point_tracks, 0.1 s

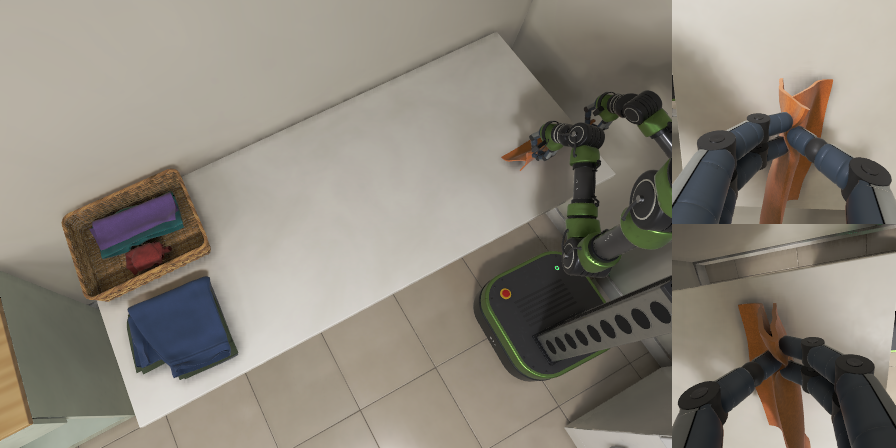R 855 -334 1617, 0 29 96, 41 87 -26, 0, tips 0 -10 144, 12 4 146, -12 3 146. L 666 -237 1587, -1 29 96, -53 -81 25, 0, tips 0 11 144, 12 -2 145, -12 -2 146. Base. Camera 1560, -3 -36 -93
0: (608.0, 105.4, 1.502)
1: (587.1, 121.6, 1.620)
2: (590.3, 126.5, 1.615)
3: (0.000, -0.010, 0.144)
4: (0.012, 0.004, 0.146)
5: (-0.012, 0.003, 0.146)
10: (552.4, 134.4, 1.472)
11: (534.5, 149.1, 1.589)
12: (538.3, 153.8, 1.584)
13: (0.000, 0.011, 0.144)
14: (0.012, -0.002, 0.145)
15: (-0.012, -0.002, 0.146)
base: (0.000, 0.000, 0.000)

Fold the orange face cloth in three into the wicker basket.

0: (609.4, 98.7, 1.484)
1: (587.7, 114.8, 1.602)
2: (590.9, 119.7, 1.597)
3: (0.000, 0.018, 0.126)
4: (0.012, -0.018, 0.133)
5: (-0.012, -0.019, 0.132)
10: (553.2, 127.5, 1.454)
11: (534.4, 142.2, 1.571)
12: (538.2, 147.1, 1.567)
13: (0.000, -0.017, 0.127)
14: (0.012, 0.020, 0.132)
15: (-0.012, 0.021, 0.132)
